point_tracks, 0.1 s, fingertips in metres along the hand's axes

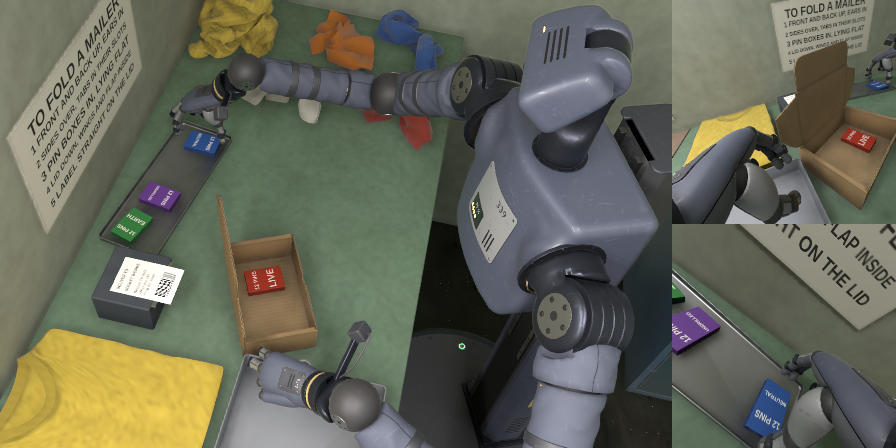R -297 -199 1621, -7 59 80, -97 -24 9, 82, tips 15 -2 125, 24 95 126, 7 95 125, -10 40 66, -21 40 59. L -87 235 1224, -9 14 99, 95 30 5, 35, tips 15 -22 124, 24 -72 125, 7 -72 126, -10 -40 66, -21 -40 59. Base. Camera 1246, 7 -59 -80
0: (195.2, 91.9, 1.524)
1: (221.6, 137.5, 1.616)
2: (177.5, 126.9, 1.625)
3 thumb: (0.015, -0.002, 0.125)
4 index: (0.024, 0.095, 0.126)
5 middle: (0.007, 0.095, 0.125)
6 ring: (-0.010, 0.040, 0.066)
7 little: (-0.021, 0.040, 0.059)
10: (284.4, 368.8, 1.106)
11: (298.6, 369.4, 1.225)
12: (266.6, 359.7, 1.223)
13 thumb: (0.015, -0.022, 0.124)
14 index: (0.024, -0.072, 0.125)
15 middle: (0.007, -0.072, 0.126)
16 ring: (-0.010, -0.040, 0.066)
17 little: (-0.021, -0.040, 0.059)
base: (0.000, 0.000, 0.000)

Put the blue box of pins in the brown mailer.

0: (194.3, 97.3, 1.538)
1: (220.6, 142.1, 1.629)
2: (176.9, 131.5, 1.639)
3 thumb: (0.015, -0.001, 0.125)
6 ring: (-0.010, 0.041, 0.065)
10: (284.3, 369.0, 1.106)
11: (298.7, 369.6, 1.225)
12: (266.4, 359.8, 1.223)
14 index: (0.023, -0.072, 0.126)
15 middle: (0.006, -0.073, 0.126)
